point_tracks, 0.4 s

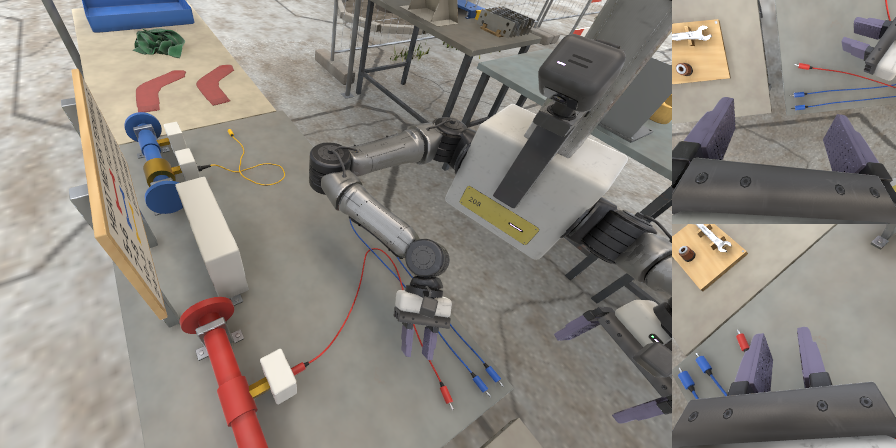R 154 238 608, -14 99 -8, -99 -14 0, 29. L 350 196 428, -46 67 58, -25 -73 64, 94. Base. Camera 710, 8 -65 -76
0: (423.6, 284.8, 0.618)
1: (429.0, 349.8, 0.608)
2: (403.3, 346.2, 0.608)
10: (696.5, 326.5, 0.358)
11: (565.8, 329.5, 0.464)
12: (632.2, 417.0, 0.392)
base: (0.000, 0.000, 0.000)

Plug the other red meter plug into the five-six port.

0: (431.5, 295.1, 0.647)
1: (451.5, 352.5, 0.646)
2: (429.2, 357.6, 0.636)
10: (696.7, 326.7, 0.358)
11: (566.0, 329.7, 0.464)
12: (632.5, 417.2, 0.391)
